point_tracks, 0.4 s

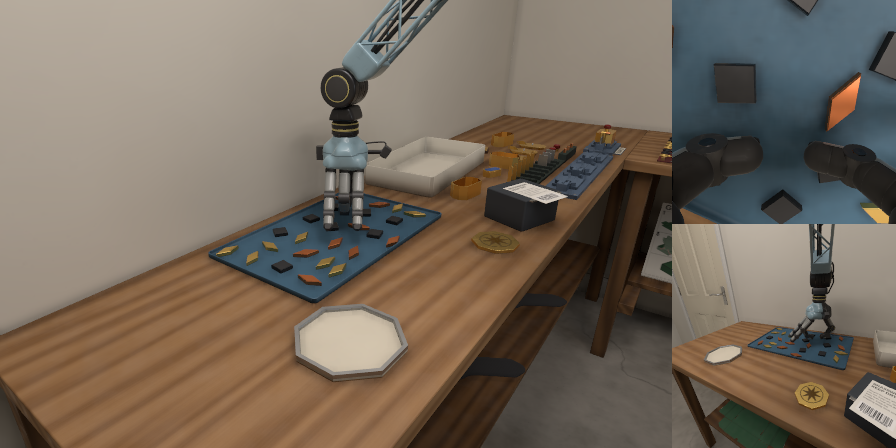R 24 -33 1095, 2 93 37, -8 37 -93, 28, tips 0 -27 158, 30 123 158, 0 25 160, -30 123 158. Camera 445, -2 -91 -41
0: (344.5, 158.6, 1.051)
1: (345.6, 205.4, 1.117)
2: (344.5, 212.5, 1.072)
3: (0.000, -0.027, 0.158)
4: (0.030, 0.123, 0.158)
5: (0.000, 0.025, 0.160)
6: (-0.030, 0.123, 0.158)

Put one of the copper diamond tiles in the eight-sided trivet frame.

0: (352.8, 156.7, 1.013)
1: (353.6, 205.2, 1.080)
2: (353.0, 212.6, 1.035)
4: (0.030, 0.125, 0.157)
5: (0.000, 0.024, 0.160)
6: (-0.030, 0.125, 0.157)
